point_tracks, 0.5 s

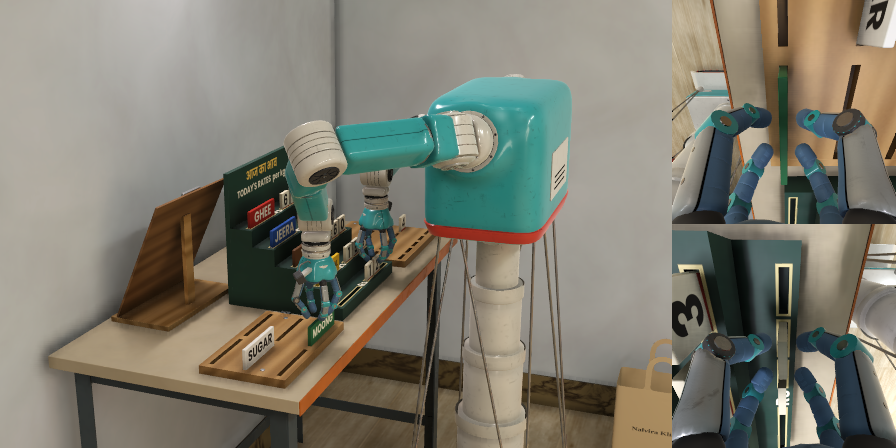R 100 79 2382, 1 96 29, 40 26 -88, 33, tips 0 -23 123, 23 0 123, 0 23 123, -23 0 123. L -39 185 2017, 1 96 29, -92 12 -36, 33, tips 0 23 123, 23 0 123, 0 -23 123, -24 0 123. Base. Camera 1618, -1 -96 -29
0: (375.3, 208.5, 2.348)
1: (370.5, 251.7, 2.405)
2: (379.7, 257.7, 2.359)
3: (0.000, -0.023, 0.123)
4: (0.023, 0.000, 0.123)
5: (0.000, 0.023, 0.123)
6: (-0.023, 0.000, 0.123)
10: (315.4, 256.7, 1.983)
11: (304.8, 312.3, 2.008)
12: (328.0, 308.5, 2.027)
13: (0.000, 0.023, 0.123)
14: (0.023, 0.000, 0.123)
15: (0.000, -0.023, 0.123)
16: (-0.024, 0.000, 0.123)
base: (0.000, 0.000, 0.000)

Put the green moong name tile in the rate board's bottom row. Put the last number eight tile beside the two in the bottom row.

0: (370.3, 175.4, 2.396)
1: (365.8, 218.6, 2.454)
2: (374.8, 223.9, 2.407)
3: (0.000, -0.024, 0.123)
4: (0.024, 0.000, 0.122)
6: (-0.024, 0.000, 0.123)
10: (315.4, 256.7, 1.983)
11: (304.9, 312.3, 2.008)
12: (328.0, 308.4, 2.027)
16: (-0.023, 0.000, 0.122)
